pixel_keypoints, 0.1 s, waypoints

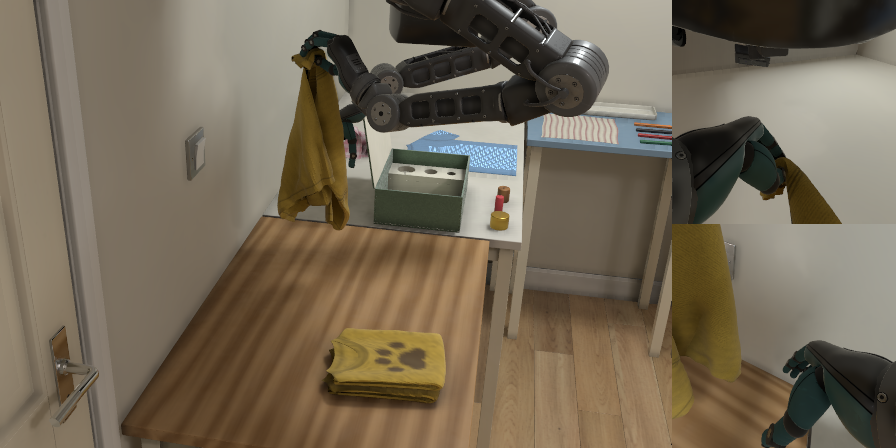R -12 -151 1981, -11 97 20, -98 -14 11, 84, tips 15 -2 124, 21 96 125, 4 96 125, -12 96 122. L -43 -337 1686, -74 -14 66, 12 94 32, 0, tips 10 -46 120, 17 -59 125, 3 -61 125, -12 -55 122. Base. Camera 965, 2 -90 -44

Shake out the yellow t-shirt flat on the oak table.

R516337490526420473482406484t500498500i500501500m500501500r500502500 L523248499478255500477240500t510474485i503521491m501511495r500500500 B500500500
